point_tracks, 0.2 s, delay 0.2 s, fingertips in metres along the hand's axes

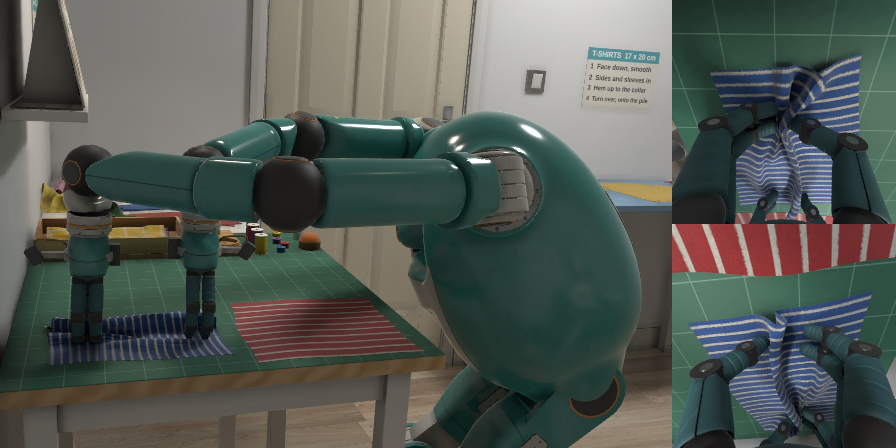R -213 150 1081, -8 98 19, 29 21 -93, 35, tips 0 -25 143, 12 29 146, -12 25 145. L -356 156 1021, -8 98 20, -28 -21 94, 8, tips 0 10 138, 12 -15 142, -12 -15 142. Base. Camera 412, 6 -97 -22
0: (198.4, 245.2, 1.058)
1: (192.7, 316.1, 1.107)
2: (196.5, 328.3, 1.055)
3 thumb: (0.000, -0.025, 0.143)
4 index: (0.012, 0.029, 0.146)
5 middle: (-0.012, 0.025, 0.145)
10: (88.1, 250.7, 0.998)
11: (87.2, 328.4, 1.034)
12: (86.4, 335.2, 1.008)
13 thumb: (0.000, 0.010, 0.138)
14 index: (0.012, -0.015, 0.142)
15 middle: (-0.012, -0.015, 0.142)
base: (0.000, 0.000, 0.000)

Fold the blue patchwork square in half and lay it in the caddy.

0: (198.2, 246.4, 1.059)
1: (193.1, 318.9, 1.099)
2: (195.9, 327.6, 1.063)
3 thumb: (0.000, -0.019, 0.144)
4 index: (0.012, 0.019, 0.145)
5 middle: (-0.012, 0.017, 0.145)
10: (87.8, 249.9, 1.000)
11: (86.9, 327.4, 1.037)
12: (86.0, 334.1, 1.011)
13 thumb: (0.000, 0.012, 0.143)
14 index: (0.012, -0.012, 0.144)
15 middle: (-0.012, -0.012, 0.145)
